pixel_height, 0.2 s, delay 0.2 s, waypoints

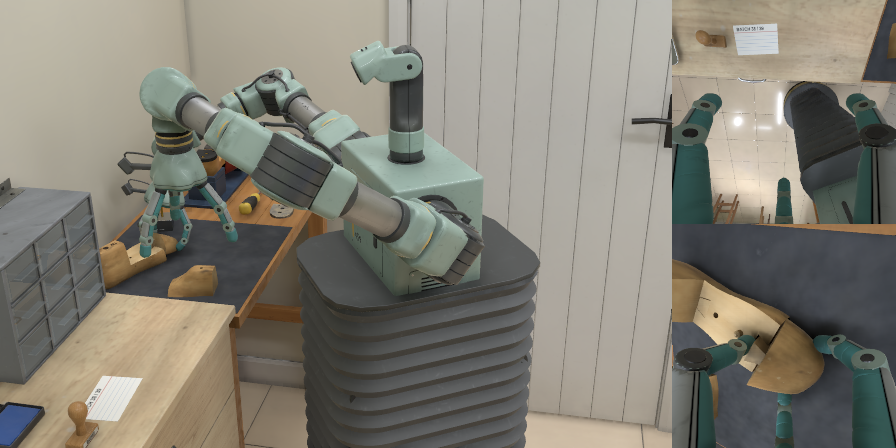R -444 968 1977, -17 95 -27, 51 32 80, 74, tips 0 -44 146, 38 23 147, -40 24 147. L -271 669 1402, 0 100 0, -33 0 94, 142, tips 0 82 147, 71 -41 147, -71 -41 147. Base. Camera 1001, -1 43 90, 100 3 0

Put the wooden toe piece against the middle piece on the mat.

R159240034500500500511t500493500i506504500m495503500 L183230332500500500500 B499500500
